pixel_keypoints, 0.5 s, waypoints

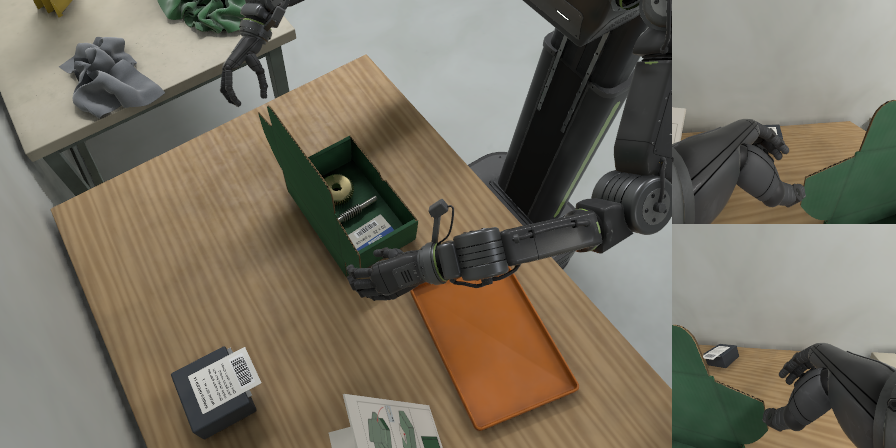R -173 -255 1134, 28 92 27, -91 34 -23, 41, tips 12 12 105, 17 66 105, 3 66 105, -11 67 102, -23 67 92. L 50 64 940, -44 -10 89, 80 -50 33, 41, tips 13 -12 105, 17 -66 105, 4 -66 105, -11 -66 102, -23 -69 92. Base. Camera 1872, -6 -49 -87

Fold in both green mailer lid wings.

R407258514437340512416350516t500508500i501490500m500490500r500490500l500489500 L555561558529534548509554555t500492500i500510500m500508500r500510500l500506500 B500500500
